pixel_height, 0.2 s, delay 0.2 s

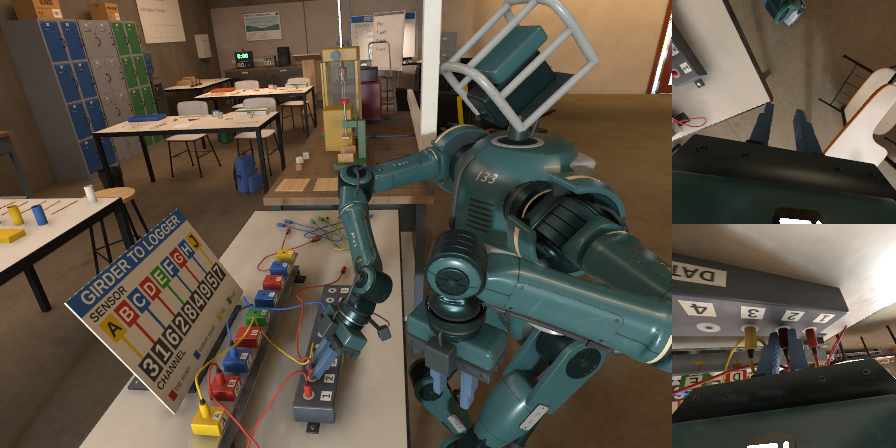R -80 610 621, -59 77 -25, 39 0 -92, 13. L 131 447 405, 6 100 7, 74 0 -67, 29. Base. Camera 672, -3 42 91, 100 6 0

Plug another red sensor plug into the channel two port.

R315367063500500500517 L452389225 B500500500
